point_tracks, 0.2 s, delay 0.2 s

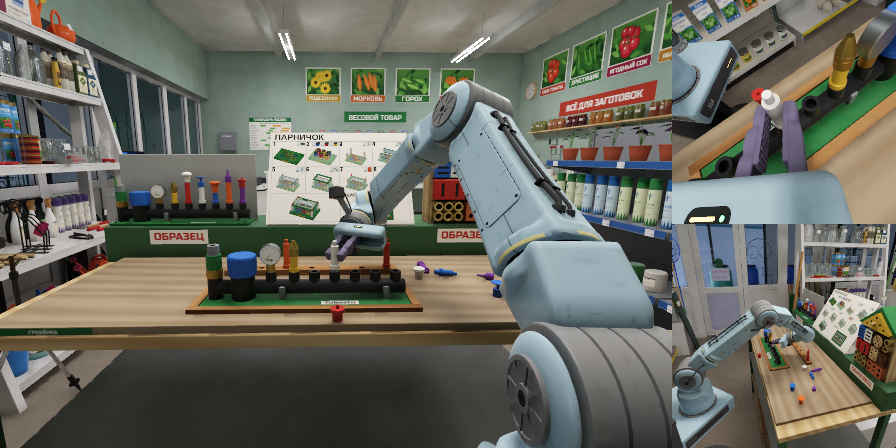R -5 57 687, -45 50 -74, -88 -9 47, 13. Base. Camera 288, 0 -98 -18
0: (357.5, 221.8, 0.776)
1: (340.1, 253.7, 0.679)
2: (325.0, 251.4, 0.694)
base: (0.000, 0.000, 0.000)

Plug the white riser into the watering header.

0: (357.4, 226.7, 0.777)
1: (338.6, 258.9, 0.681)
2: (326.3, 257.0, 0.694)
